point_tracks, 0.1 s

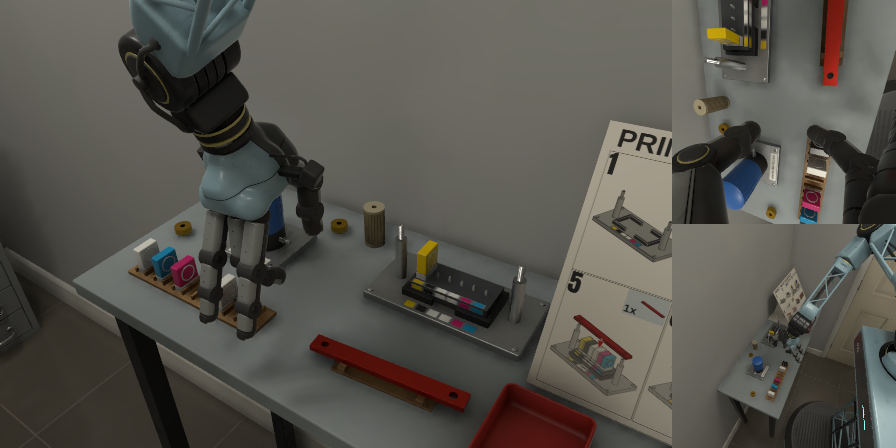R -54 27 723, 32 67 68, -52 72 -46, 57, tips 0 -41 176, 30 124 157, 0 39 178, -30 125 157. Camera 536, -6 -83 -56
0: (251.1, 174.9, 0.642)
1: (308.3, 222.3, 0.741)
2: (273.6, 268.3, 0.705)
3: (0.000, -0.041, 0.176)
4: (0.030, 0.124, 0.157)
5: (0.000, 0.039, 0.178)
6: (-0.030, 0.125, 0.157)

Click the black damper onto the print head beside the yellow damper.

0: (219.6, 189.4, 0.640)
1: (273.1, 236.7, 0.744)
2: (235.5, 281.5, 0.706)
3: (0.000, -0.042, 0.176)
6: (-0.030, 0.124, 0.157)
